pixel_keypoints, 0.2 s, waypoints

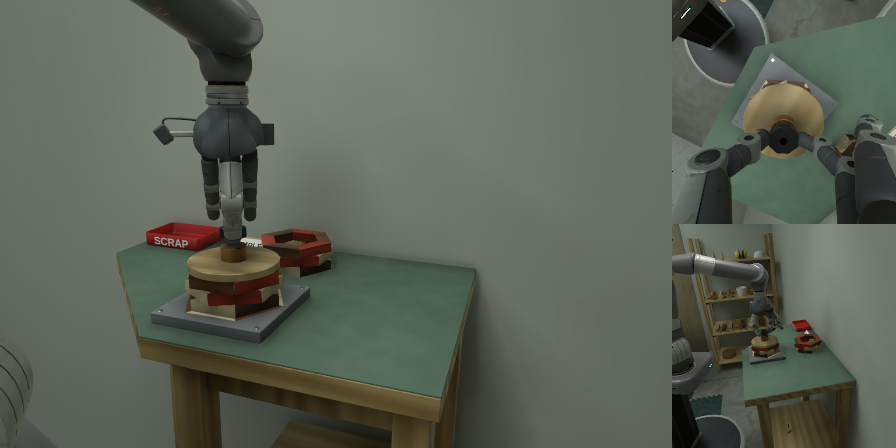R -156 2 777, -1 97 25, -20 -25 95, 33, tips 0 -30 175, 30 103 173, 0 26 178, -30 96 176. Camera 336, 1 -97 -25

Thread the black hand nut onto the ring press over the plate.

R395382501394506510403497492t500512496i500505497m500481494r500500500
